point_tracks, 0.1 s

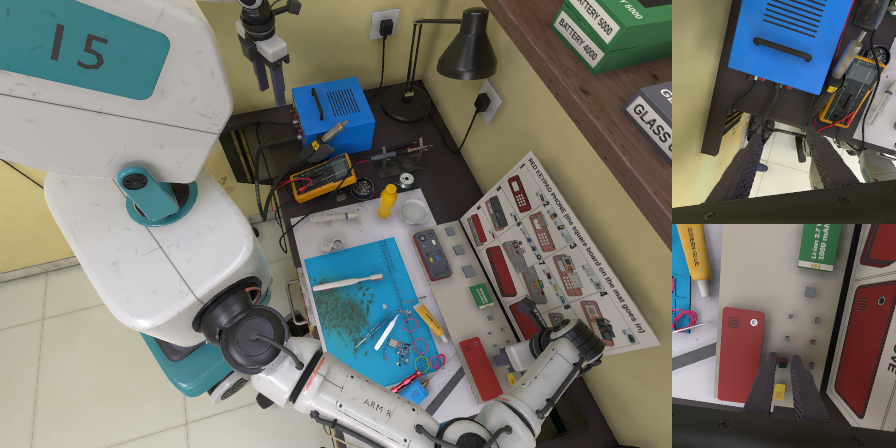R 398 317 825, -4 45 89, 96 -22 16, 20. L -162 -332 887, -2 45 89, 66 68 -33, 60. Base. Camera 898, 2 -45 -89
0: (531.4, 351.0, 0.718)
1: (496.1, 359.9, 0.822)
2: (511.2, 355.2, 0.828)
10: (263.1, 50.1, 0.780)
11: (280.7, 101.1, 0.874)
12: (261.8, 83.5, 0.901)
base: (0.000, 0.000, 0.000)

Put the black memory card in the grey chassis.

0: (531.4, 351.0, 0.718)
1: (498.2, 359.2, 0.823)
2: (509.1, 355.8, 0.827)
